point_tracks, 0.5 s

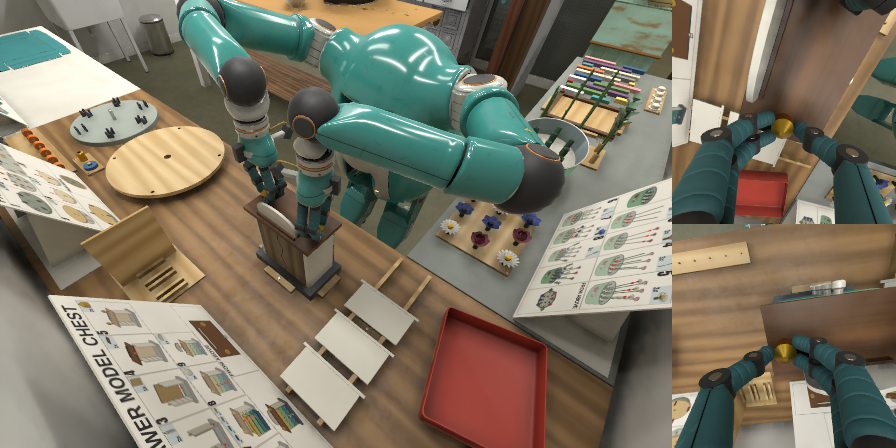R -151 -71 669, -2 66 75, 71 54 -46, 19, tips 0 -19 146, 12 17 147, -12 17 147. L -34 3 607, -1 65 76, 39 -69 61, 18, tips 0 18 146, 12 -18 147, -12 -16 148. Base. Camera 668, 1 -65 -76
0: (255.0, 142.3, 0.579)
1: (259.6, 185.6, 0.678)
2: (270.4, 194.4, 0.660)
3: (0.000, -0.019, 0.146)
4: (0.012, 0.017, 0.147)
5: (-0.012, 0.017, 0.147)
10: (315.3, 177.3, 0.516)
11: (321.4, 217.6, 0.619)
12: (313.1, 231.3, 0.595)
13: (0.000, 0.018, 0.146)
14: (0.012, -0.018, 0.147)
15: (-0.012, -0.016, 0.148)
base: (0.000, 0.000, 0.000)

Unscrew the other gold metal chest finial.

0: (254.8, 142.3, 0.579)
1: (260.8, 188.5, 0.672)
2: (269.0, 191.6, 0.666)
3: (0.000, -0.009, 0.142)
4: (0.012, 0.011, 0.145)
5: (-0.012, 0.009, 0.144)
10: (314.8, 177.1, 0.516)
11: (317.5, 219.9, 0.614)
12: (316.3, 228.5, 0.600)
13: (0.000, 0.011, 0.143)
14: (0.012, -0.011, 0.145)
15: (-0.012, -0.012, 0.145)
